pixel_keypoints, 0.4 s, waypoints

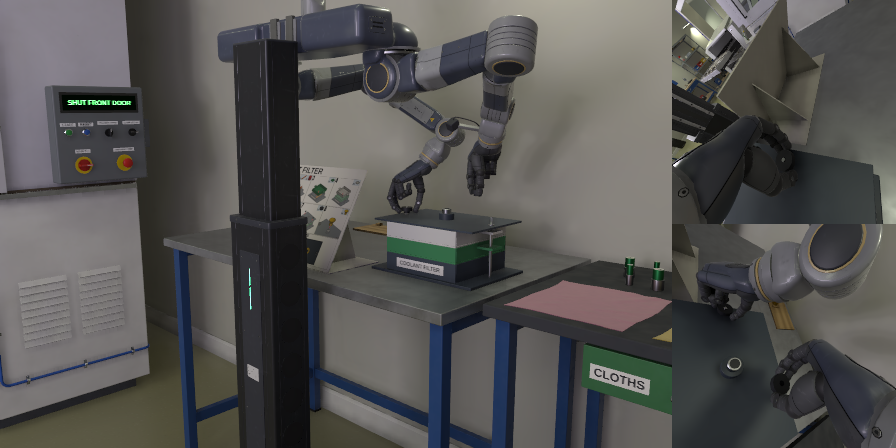R 365 -89 1601, 1 99 17, -2 -17 99, 23, tips 15 25 125, 24 64 126, 6 64 125, -10 43 56, -22 42 51. L 196 -45 1714, 1 99 17, 99 2 -12, 30, tips 14 -23 124, 24 -68 125, 6 -68 126, -10 -43 56, -22 -42 51. Base. Camera 1270, -1 -99 -17

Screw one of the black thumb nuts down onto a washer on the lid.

R640378500640448504638446495t502516496i498489497m500497499r500499501l501500501 L570410499581475498557474499t501507500i500492500m500491500r500504507l501503507 B500500500
